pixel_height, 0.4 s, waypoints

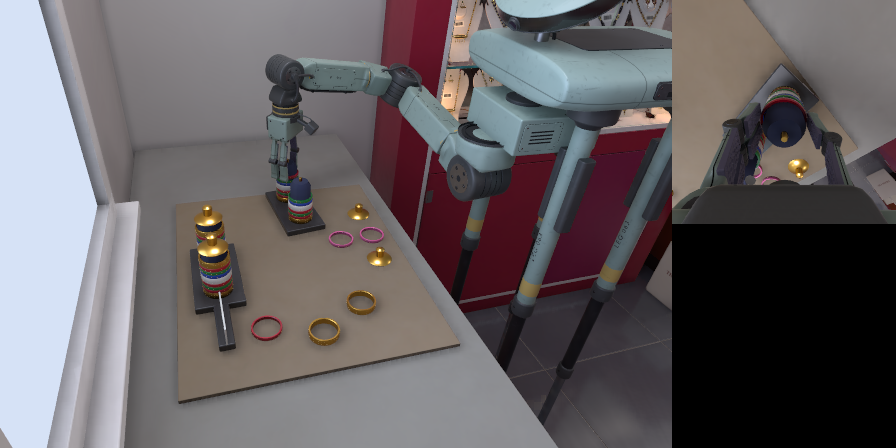R -104 577 1093, 0 100 0, 43 0 90, 58. Base. Camera 691, 2 56 83, 100 -4 0

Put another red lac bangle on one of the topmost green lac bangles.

R286168110500500500511
